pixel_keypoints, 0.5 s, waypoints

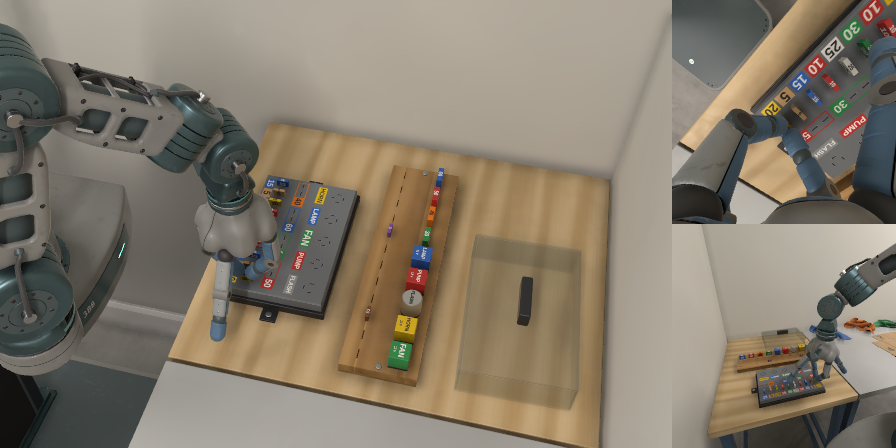R -134 65 1239, 2 61 79, 97 18 -16, 0, tips 0 -8 157, 107 0 151, 0 11 157, -114 0 147. Base. Camera 1833, 1 -66 -75

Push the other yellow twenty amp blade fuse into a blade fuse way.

R399488499390559501425569497t500480501i516500489m500517501r492500493 B500500500
